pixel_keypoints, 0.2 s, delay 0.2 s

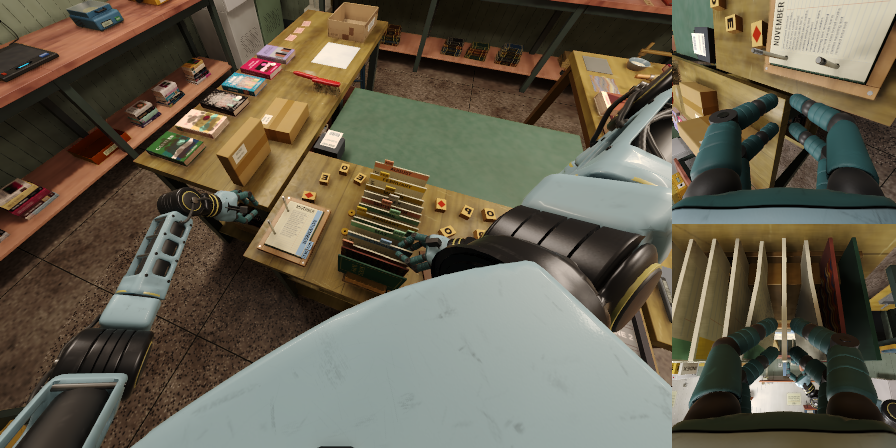R 199 84 654, -65 13 74, -36 81 -46, 12, tips 18 -14 131, 19 14 131, -19 14 131, -19 -14 131. L -275 -54 712, 33 -4 94, -14 99 9, 11, tips 19 13 131, 19 -14 131, -19 -14 131, -19 14 131. Base. Head -30 60. Camera 739, 0 -50 -87

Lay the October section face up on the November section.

R608539500568537496566545504t500508500i500494500m500493500r500508500 L382471500413483501414464500t500500500i500500500m500500500r500500500 B500500500
